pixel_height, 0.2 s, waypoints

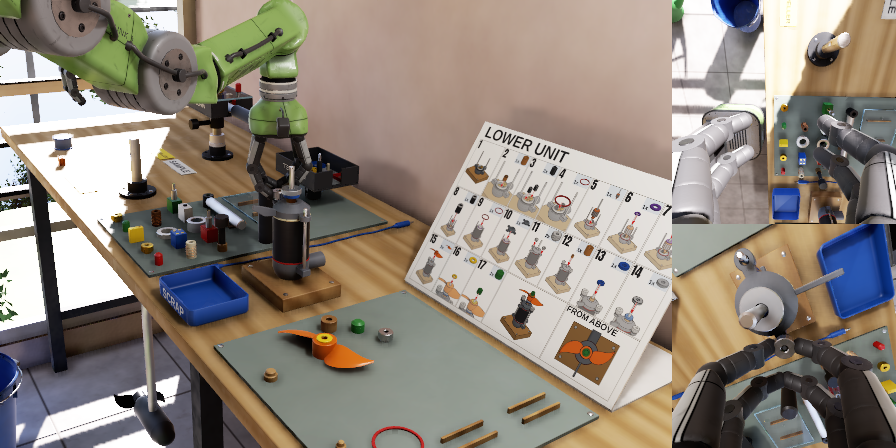R -81 404 1138, 0 100 0, -98 0 -19, 13, tips 18 -14 146, 18 16 146, -18 4 143, -18 -5 143. L -431 310 1360, 0 100 0, 84 0 55, 63, tips 18 40 147, 18 -39 147, -18 -39 147, -18 39 147. Base. Camera 555, 1 38 93, 100 -4 0

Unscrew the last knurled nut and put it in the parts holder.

R276186151500494500487t500536477i500453466m500464472r500536472 L099093245500500500501i500500500m500500500r500500500 B500500500
